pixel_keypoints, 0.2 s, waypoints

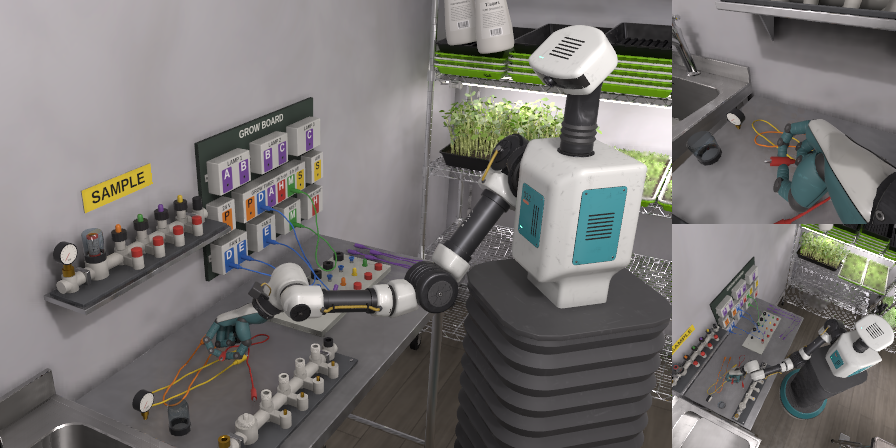R -244 293 1540, -25 97 -6, -89 -20 42, 0, tips 17 34 106, 26 55 108, 7 45 63, -10 43 56, -22 41 51. Base. Camera 975, 0 -92 -40

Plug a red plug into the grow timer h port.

R407559480387640480382636479t504514492i496489493m500500501r500500500l500500500 B500500500
